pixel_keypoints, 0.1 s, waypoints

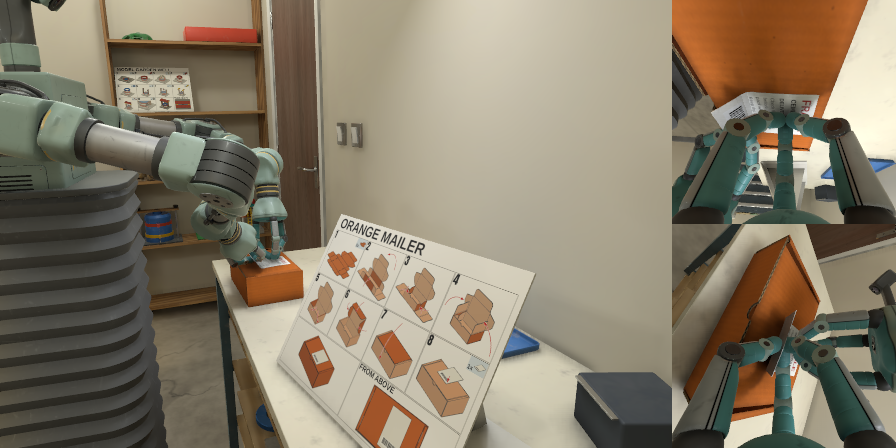R -210 82 1211, 20 40 89, 76 -64 12, 0, tips 0 -11 145, 5 1 146, -6 2 146. L -167 80 1245, 9 99 -6, 61 0 80, 1, tips 0 11 145, 8 -2 144, -6 -2 145. Base. Camera 451, -2 -97 -23

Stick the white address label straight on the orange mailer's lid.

R399520500413551500421541501t500509495i484493490m515493490 L432480501438548499434548504t500494497i493503496m508504495 B501500500
